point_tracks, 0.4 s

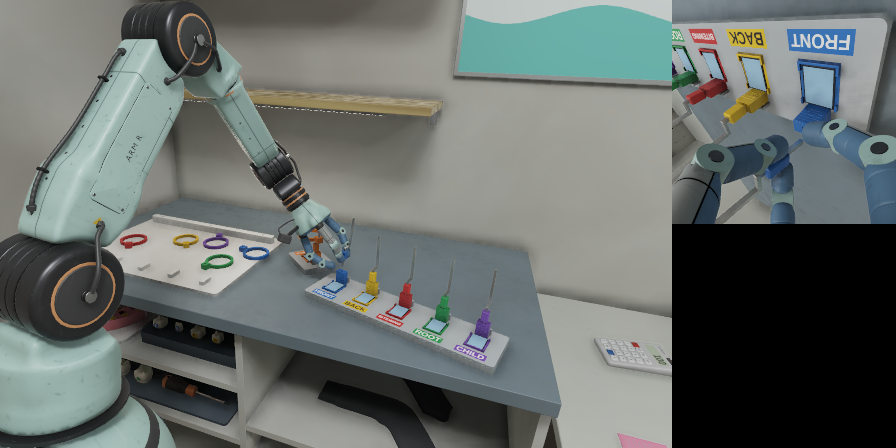R 7 76 948, 59 80 14, -25 2 97, 18, tips 0 -5 145, 22 12 146, -19 9 148. Base. Camera 487, 4 -94 -35
0: (306.7, 214.3, 0.932)
1: (340.4, 256.9, 0.930)
2: (336.2, 255.9, 0.967)
3: (0.000, -0.005, 0.145)
4: (0.022, 0.012, 0.146)
5: (-0.019, 0.009, 0.148)
base: (0.000, 0.000, 0.000)

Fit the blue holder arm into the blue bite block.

0: (304.2, 217.1, 0.938)
1: (339.6, 257.1, 0.938)
2: (336.8, 257.6, 0.960)
3: (0.000, -0.001, 0.143)
5: (-0.012, 0.003, 0.144)
